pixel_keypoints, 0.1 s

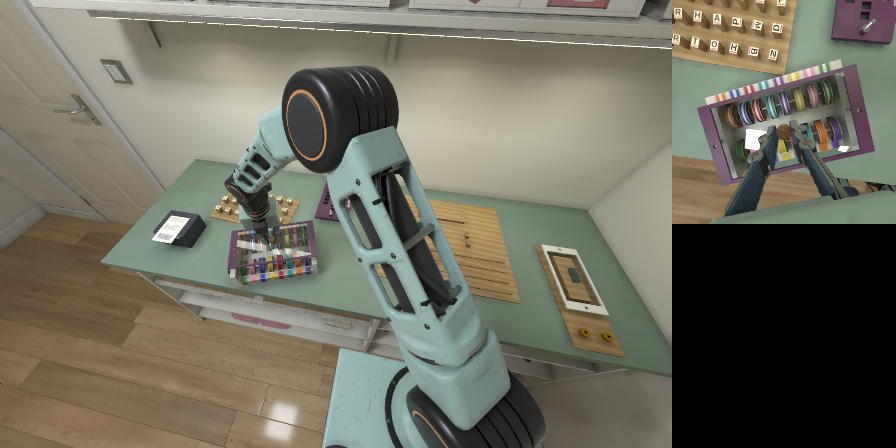R -208 47 777, -3 49 87, 98 -14 11, 22. Base. Camera 1562, 0 -63 -78

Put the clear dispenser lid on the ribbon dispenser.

R426492499431521500438520497
